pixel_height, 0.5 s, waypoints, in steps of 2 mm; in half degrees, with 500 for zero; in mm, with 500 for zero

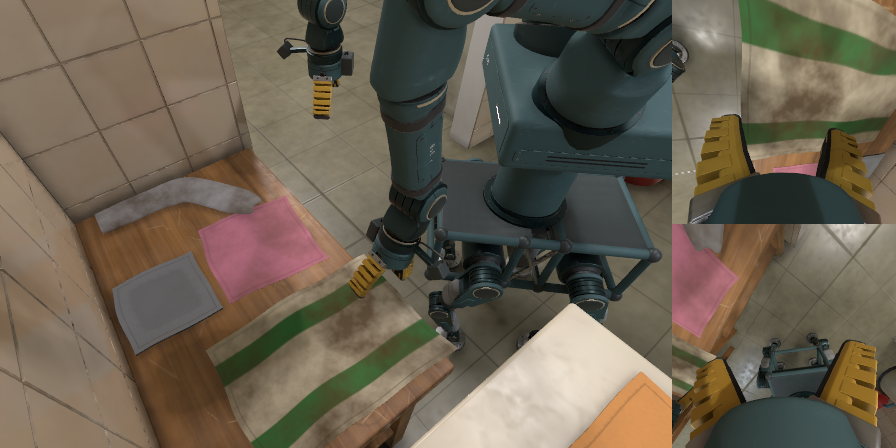R -33 474 758, 0 100 0, 16 0 99, 87. L 60 616 392, -26 95 -18, -78 -32 -54, 74. Camera 1231, -2 76 65, 100 3 0

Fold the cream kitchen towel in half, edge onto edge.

R326101378 L394259300464500551497
